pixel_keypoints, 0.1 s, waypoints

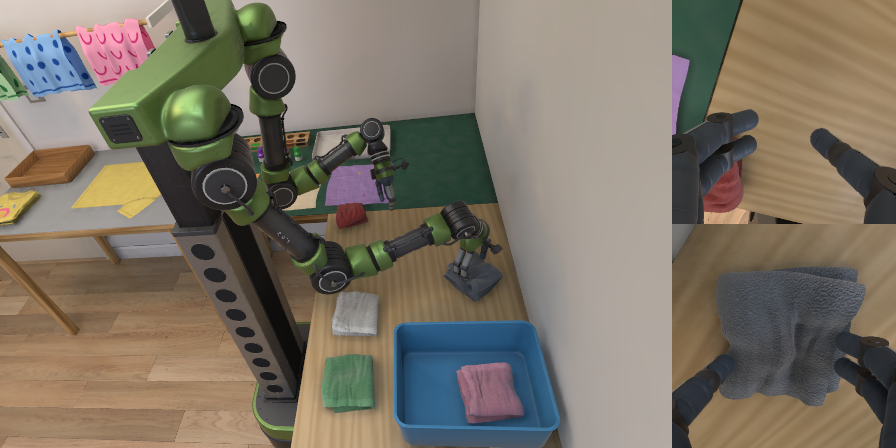R 394 116 1287, 17 73 66, -73 54 -42, 79, tips 0 -48 145, 12 48 146, -12 48 146. L 172 -75 1476, 19 77 61, 23 57 -79, 42, tips 0 30 145, 12 -29 147, -12 -29 147. Base. Camera 1062, -17 -73 -66

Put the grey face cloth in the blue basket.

R636524513644554511625581514t500501500i500498500m500498500 L546419500555473498548456503t500501500i500499500m500500500 B499500500
